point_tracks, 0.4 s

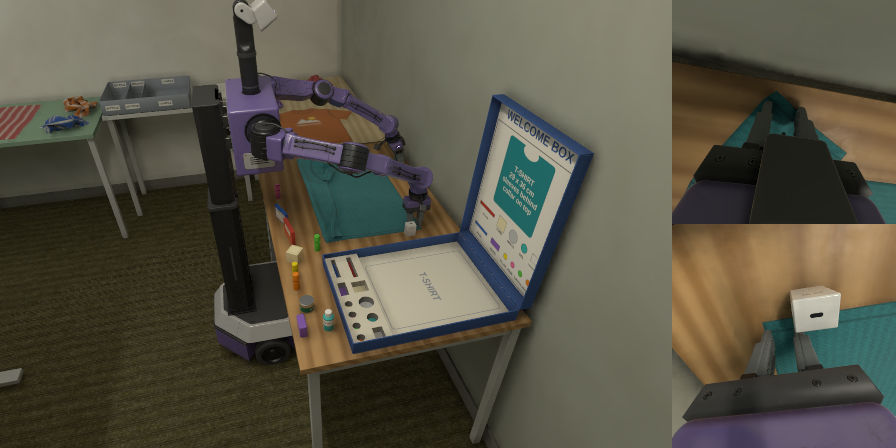R 307 -2 1752, 1 80 60, -97 15 -19, 29. L 308 -305 2156, 33 71 62, 24 58 -78, 34. Base. Camera 1056, 0 -80 -59
0: (416.4, 196.9, 1.680)
1: (419.1, 221.6, 1.757)
2: (407.4, 223.4, 1.747)
10: (392.6, 139.2, 2.081)
11: (400.9, 162.3, 2.135)
12: (397.0, 157.1, 2.177)
base: (0.000, 0.000, 0.000)

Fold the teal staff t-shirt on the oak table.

0: (415.8, 197.7, 1.682)
1: (417.0, 222.5, 1.757)
2: (408.2, 223.9, 1.750)
10: (392.6, 140.1, 2.083)
11: (400.5, 162.6, 2.141)
12: (397.3, 158.4, 2.175)
